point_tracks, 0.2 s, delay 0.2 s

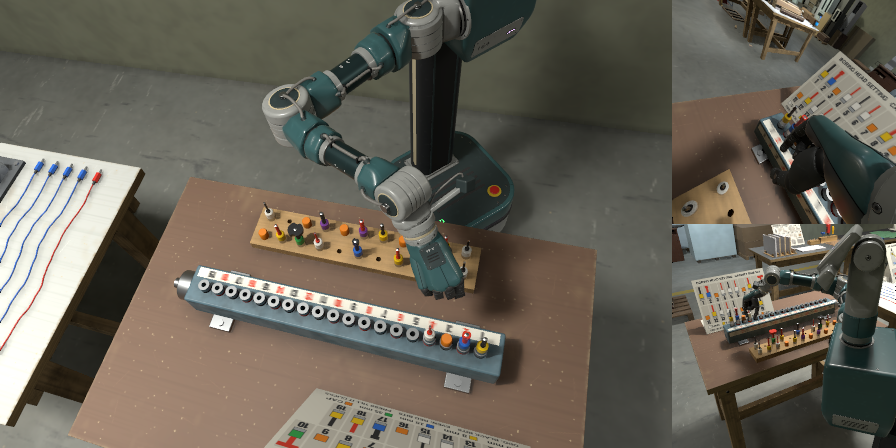R 213 109 973, 29 41 86, 32 81 -49, 15, tips 15 25 125, 16 68 126, 6 42 72, -10 40 65, -22 39 58. Base. Camera 1874, -13 -47 -87
0: (442.3, 258.6, 0.870)
1: (445.7, 273.4, 0.982)
2: (453.7, 289.7, 0.965)
3: (0.015, 0.025, 0.125)
4: (0.016, 0.068, 0.126)
5: (0.006, 0.042, 0.072)
6: (-0.010, 0.040, 0.065)
7: (-0.022, 0.039, 0.058)
base: (0.000, 0.000, 0.000)

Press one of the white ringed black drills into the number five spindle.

0: (457.8, 233.5, 0.928)
1: (459.4, 249.8, 1.040)
2: (467.3, 264.7, 1.023)
3: (0.015, 0.024, 0.124)
5: (0.006, 0.043, 0.074)
6: (-0.010, 0.040, 0.066)
7: (-0.021, 0.039, 0.060)
